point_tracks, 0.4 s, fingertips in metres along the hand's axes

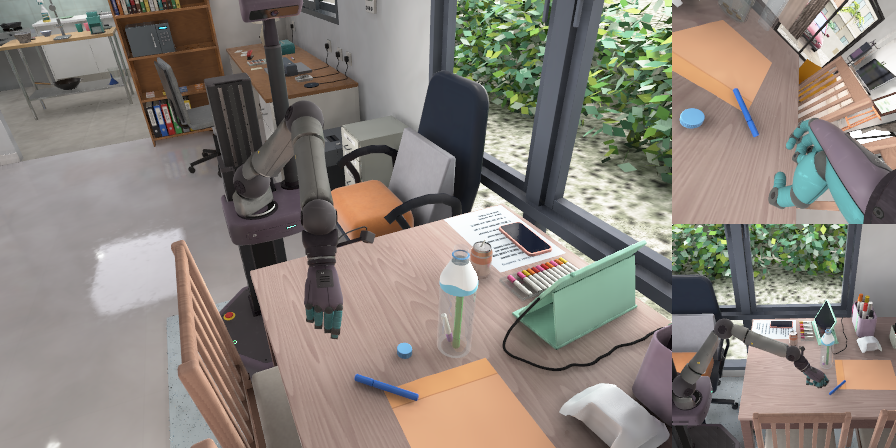R -8 221 952, 0 88 47, 12 47 -88, 23, tips 17 20 106, 17 72 108, 6 44 75, -10 40 66, -21 39 60. Camera 780, -8 -84 -53
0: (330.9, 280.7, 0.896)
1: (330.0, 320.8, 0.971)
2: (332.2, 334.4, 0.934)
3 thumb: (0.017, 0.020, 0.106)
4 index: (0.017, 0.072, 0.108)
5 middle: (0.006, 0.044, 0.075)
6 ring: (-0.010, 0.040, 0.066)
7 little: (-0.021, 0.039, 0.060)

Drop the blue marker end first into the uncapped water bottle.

0: (347.1, 300.0, 0.855)
1: (350.6, 338.1, 0.933)
2: (347.2, 351.8, 0.902)
3 thumb: (0.017, 0.023, 0.106)
4 index: (0.017, 0.067, 0.108)
6 ring: (-0.010, 0.040, 0.067)
